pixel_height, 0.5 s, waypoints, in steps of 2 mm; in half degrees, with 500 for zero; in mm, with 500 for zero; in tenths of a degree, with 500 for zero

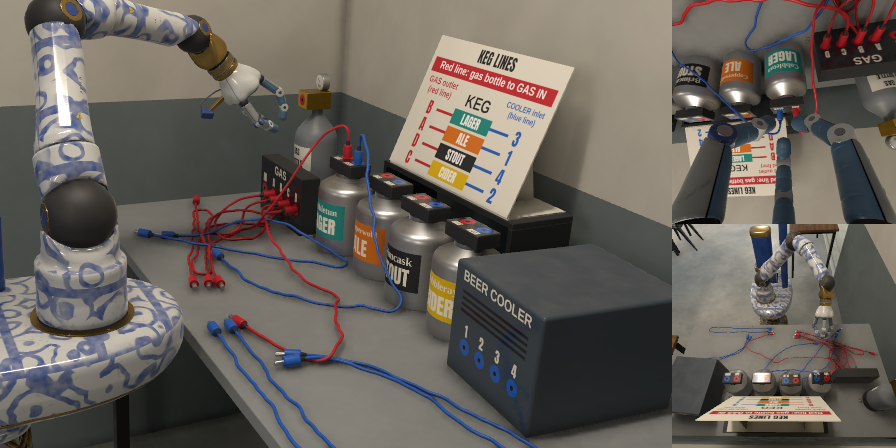R -106 412 1797, 64 71 29, 4 -40 91, 22, tips 0 -19 146, 16 9 146, -17 9 146. Base. Camera 1478, 2 33 94, 100 -6 0

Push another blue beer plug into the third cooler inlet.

R241155498529538574501t500499500i500501500m500500500 B500500500
